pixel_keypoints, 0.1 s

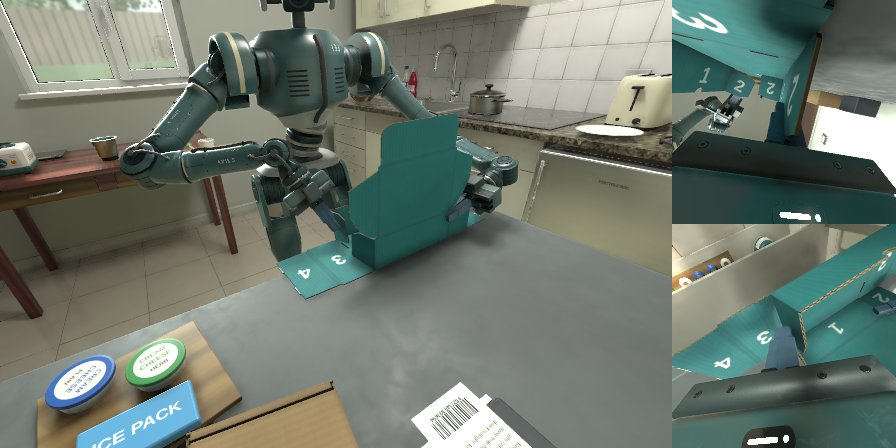R -6 4 719, 60 78 20, 75 -63 21, 0. L 269 -21 731, -79 55 -27, 52 37 -77, 3. Base. Camera 1203, -4 -88 -47

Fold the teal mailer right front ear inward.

R479435528506499522513491522 L642450502612491508607487500 B500500500
